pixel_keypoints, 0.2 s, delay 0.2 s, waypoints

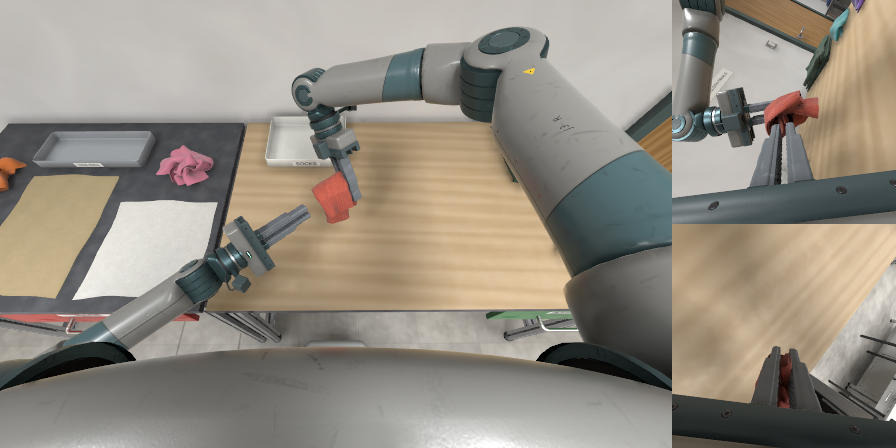R 45 -75 699, 36 78 51, 52 28 -80, 12. L -78 -26 641, 78 -54 32, 33 78 53, 7. Base. Head 0 60. Camera 1510, 0 -50 -87

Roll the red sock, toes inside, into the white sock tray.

R505381488517443496523446507 L422525501469490503463473497 B500500500 E500498
